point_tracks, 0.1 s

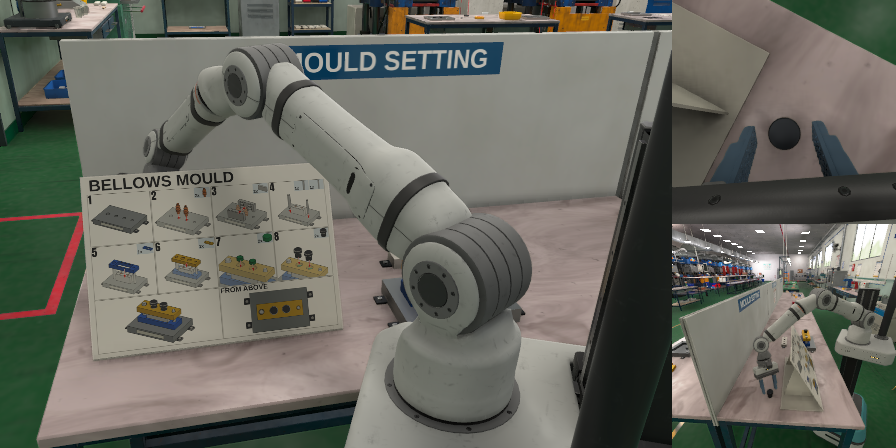R -383 70 1173, -25 95 18, -72 -31 62, 52. Base. Camera 622, 2 -90 -43
0: (154.7, 200.2, 1.151)
1: (152.4, 264.1, 1.150)
2: (133.8, 251.8, 1.195)
base: (0.000, 0.000, 0.000)

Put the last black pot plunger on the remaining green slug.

0: (155.6, 206.8, 1.158)
1: (153.1, 270.4, 1.157)
2: (134.8, 257.8, 1.202)
